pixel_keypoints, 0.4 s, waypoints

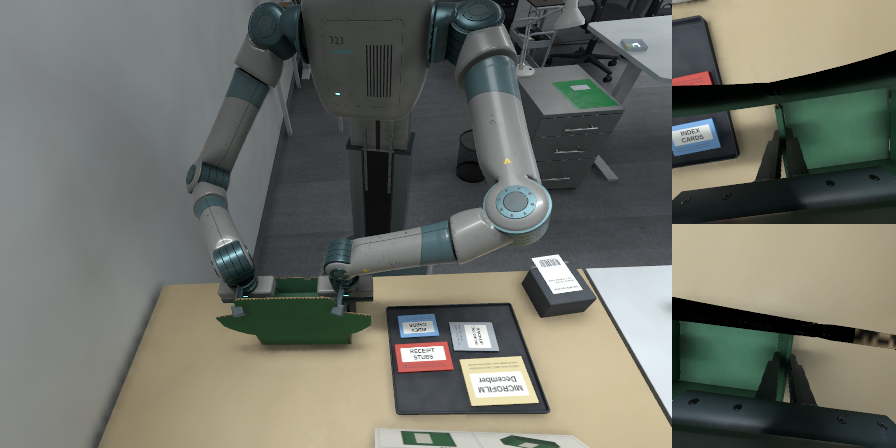R -197 251 912, 10 66 74, -99 4 9, 15. L 35 247 901, 9 67 74, -100 3 8, 9. Base. Camera 883, -9 -66 -74

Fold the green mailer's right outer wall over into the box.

R415605504432637504423637504 L510604511510638510517637511 B500500500
